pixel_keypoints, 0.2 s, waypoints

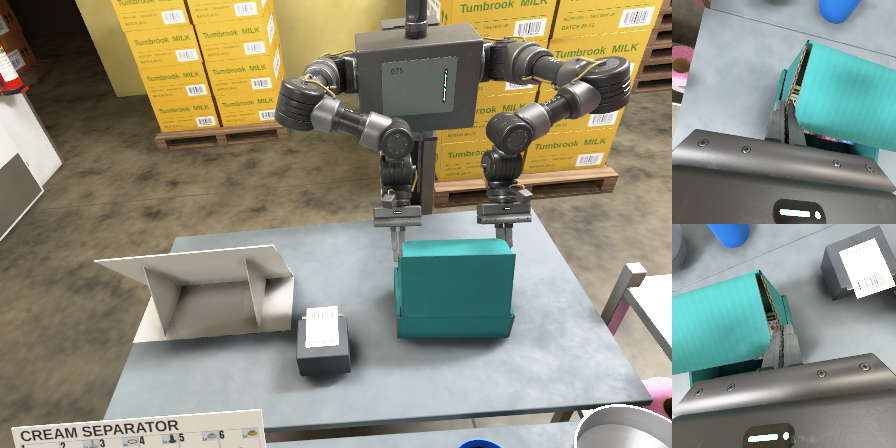R 150 78 1022, 4 100 4, -99 3 13, 3. L 396 70 1000, 5 100 4, -100 5 6, 2. Base. Camera 1685, -9 -77 -63

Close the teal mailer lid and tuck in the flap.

R562477532566550520560550519 L657471534659546519665545520 B500500500
